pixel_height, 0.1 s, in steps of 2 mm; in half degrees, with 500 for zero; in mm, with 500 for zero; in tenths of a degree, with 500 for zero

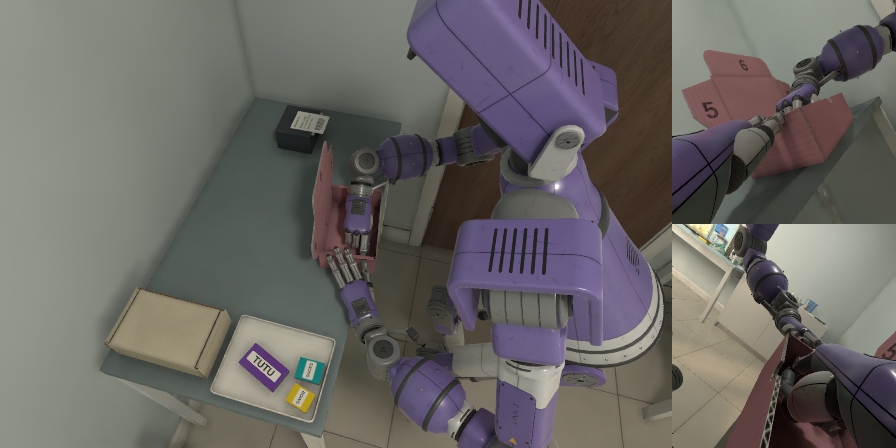R 56 936 557, -5 94 -34, -13 -34 -93, 0, tips 33 77 95, 26 98 126, 5 40 64, -10 38 58. L 44 948 455, -12 76 63, 39 62 -68, 31, tips 52 -105 75, 27 -145 94, 7 -157 98, -17 -148 93. Base. Camera 1670, 0 83 56, 100 1 0

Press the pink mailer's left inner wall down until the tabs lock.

R359248366500500500500t501501499i506533484m500500500r500500500 L358290356480501491487t511505501i499511512m498505506r499503504 B500500500
